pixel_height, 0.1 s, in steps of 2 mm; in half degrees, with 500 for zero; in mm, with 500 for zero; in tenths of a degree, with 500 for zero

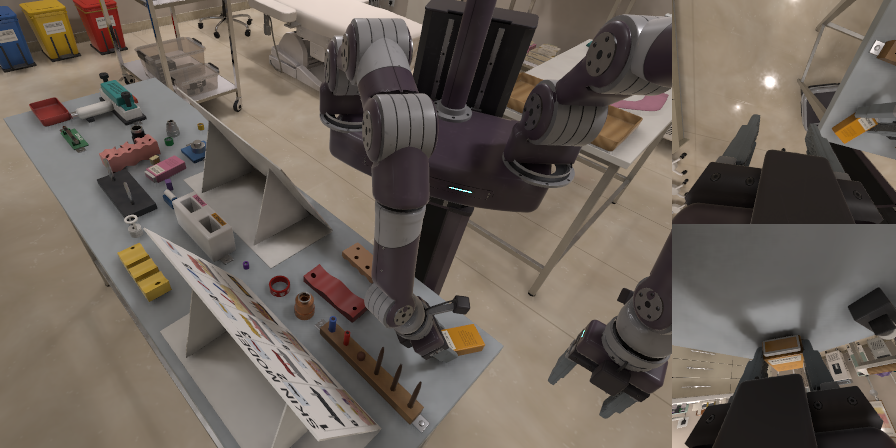R 249 709 411, 60 79 15, -24 0 97, 49. L 406 586 266, -1 100 0, -77 0 64, 66. Base. Camera 1611, 4 69 72, 100 -6 0

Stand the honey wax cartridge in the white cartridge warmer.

R443338457500500500490 L581389512 B500500500
